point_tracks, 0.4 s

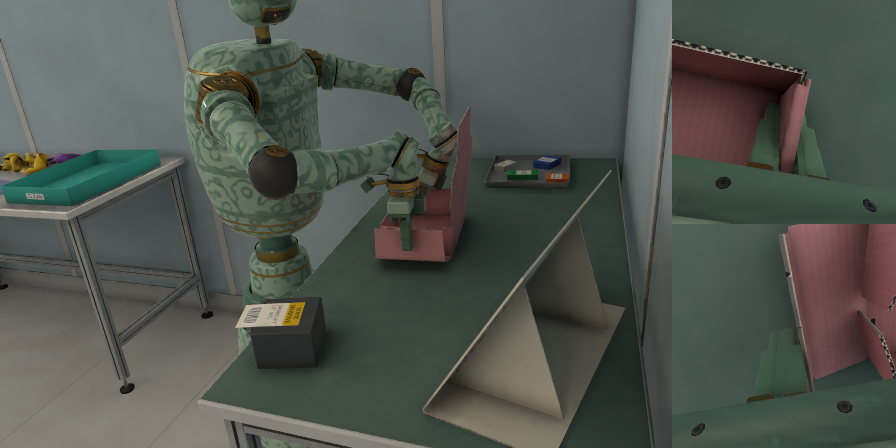R 156 45 1222, 11 92 37, 31 -39 87, 0. L 221 -51 1551, -30 82 49, 33 -40 86, 9. Base. Camera 595, -12 -92 -38
0: (402.4, 192.0, 1.177)
1: (405.1, 245.5, 1.213)
2: (407.0, 241.7, 1.231)
10: (431.3, 167.3, 1.492)
11: (415.5, 202.7, 1.563)
12: (413.4, 206.5, 1.539)
base: (0.000, 0.000, 0.000)

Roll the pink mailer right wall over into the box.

0: (406.3, 175.0, 1.202)
1: (408.7, 228.0, 1.238)
2: (410.5, 224.4, 1.256)
10: (431.7, 170.7, 1.495)
11: (415.2, 205.7, 1.566)
12: (413.3, 209.2, 1.543)
